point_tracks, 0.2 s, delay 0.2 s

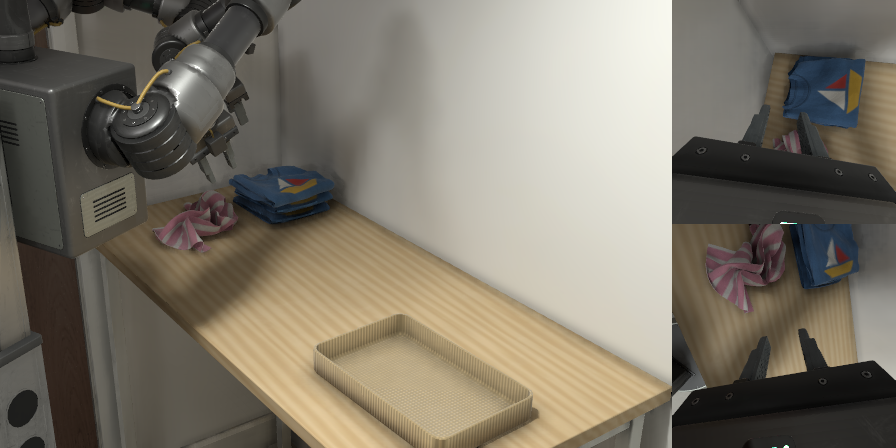R -227 -108 1883, 19 62 76, 76 -58 29, 40. L -220 -247 2132, 19 57 80, 54 62 -57, 39. Base. Camera 867, 0 -91 -41
0: (201.5, 125.3, 1.793)
1: (207.4, 176.7, 1.875)
2: (231.8, 159.4, 1.892)
10: (220.9, 74.7, 2.036)
11: (242.9, 119.4, 2.115)
12: (230.0, 104.8, 2.148)
base: (0.000, 0.000, 0.000)

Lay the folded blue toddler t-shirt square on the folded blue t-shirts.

0: (201.5, 125.3, 1.793)
1: (207.3, 176.7, 1.875)
2: (231.8, 159.4, 1.892)
10: (237.9, 91.9, 2.076)
11: (263.7, 132.5, 2.154)
12: (251.3, 119.5, 2.188)
